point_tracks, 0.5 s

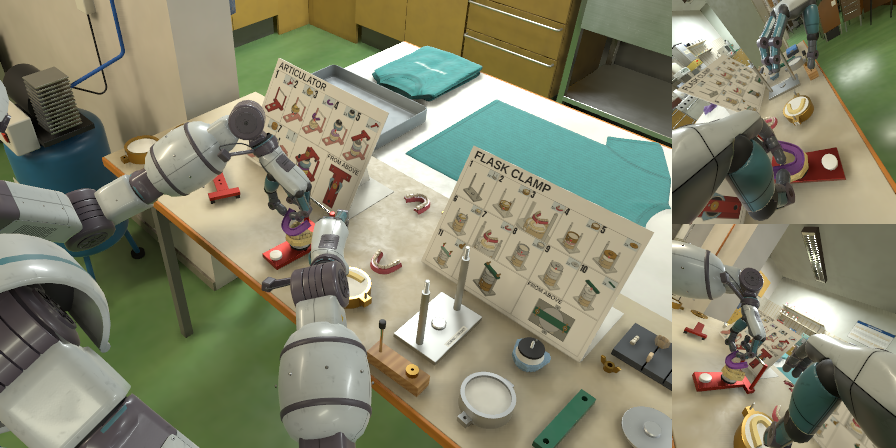R -9 63 1312, 10 30 95, 15 -95 28, 94, tips 21 1 153, 30 115 155, 6 115 155. L -110 -20 1518, -1 76 66, -88 -31 35, 3, tips 24 -39 133, 27 -71 136, 9 -55 81. Base. Camera 1051, 0 -77 -64
0: (324.4, 237.2, 1.198)
1: (326.6, 280.0, 1.296)
2: (335.0, 227.3, 1.328)
3: (0.021, 0.001, 0.153)
4: (0.030, 0.115, 0.155)
5: (0.006, 0.115, 0.155)
10: (287.2, 174.7, 1.440)
11: (285.2, 213.4, 1.522)
12: (293.4, 216.4, 1.514)
13: (0.024, -0.039, 0.133)
14: (0.027, -0.071, 0.136)
15: (0.009, -0.055, 0.081)
base: (0.000, 0.000, 0.000)

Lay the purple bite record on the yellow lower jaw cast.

0: (324.2, 237.3, 1.198)
1: (326.4, 280.1, 1.296)
2: (334.8, 227.3, 1.328)
10: (291.6, 175.1, 1.444)
11: (290.1, 213.8, 1.527)
12: (296.9, 216.7, 1.519)
13: (0.025, -0.043, 0.132)
14: (0.028, -0.067, 0.134)
